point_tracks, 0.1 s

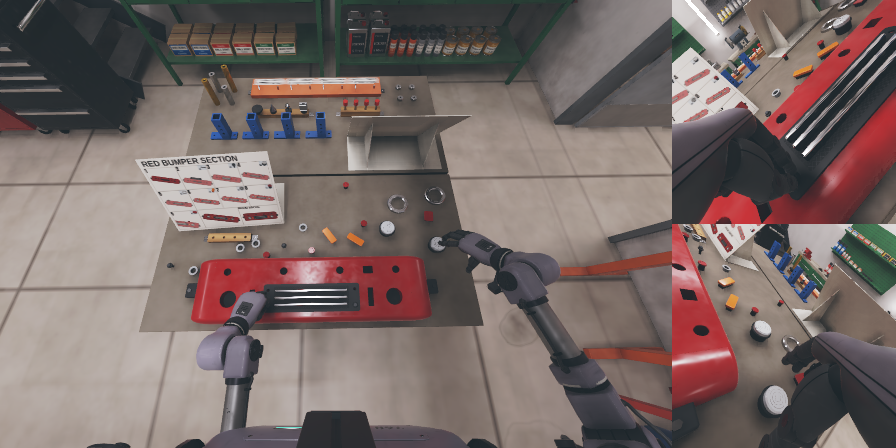R 390 102 747, -1 34 94, -57 -77 27, 96, tips 15 -12 123, 26 105 124, 5 106 125, -16 106 122, -40 102 103. L -233 269 752, 0 33 94, -24 92 -32, 0, tips 15 -38 125, 21 -52 125, 5 -53 125, -11 -40 64, -27 -38 59. Base. Head 0 69. Camera 875, 0 -36 -93
0: (476.9, 245.3, 0.634)
1: (468.0, 269.1, 0.731)
2: (442.5, 240.2, 0.763)
3: (0.015, -0.012, 0.123)
4: (0.026, 0.105, 0.124)
5: (0.005, 0.106, 0.125)
6: (-0.016, 0.106, 0.122)
7: (-0.040, 0.102, 0.103)
10: (251.2, 305.5, 0.639)
11: (262.9, 308.3, 0.749)
12: (265.0, 302.1, 0.755)
13: (0.015, -0.038, 0.125)
14: (0.021, -0.052, 0.125)
15: (0.005, -0.053, 0.125)
16: (-0.011, -0.040, 0.064)
17: (-0.027, -0.038, 0.059)
base: (0.000, 0.000, 0.000)
head: (-0.001, 1.201)

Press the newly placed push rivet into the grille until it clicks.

0: (476.9, 245.2, 0.634)
1: (468.0, 269.1, 0.731)
2: (442.5, 240.1, 0.762)
10: (250.8, 305.3, 0.637)
11: (262.6, 308.4, 0.747)
12: (264.7, 302.1, 0.753)
13: (0.016, -0.039, 0.124)
15: (0.005, -0.056, 0.125)
16: (-0.011, -0.040, 0.063)
17: (-0.027, -0.038, 0.058)
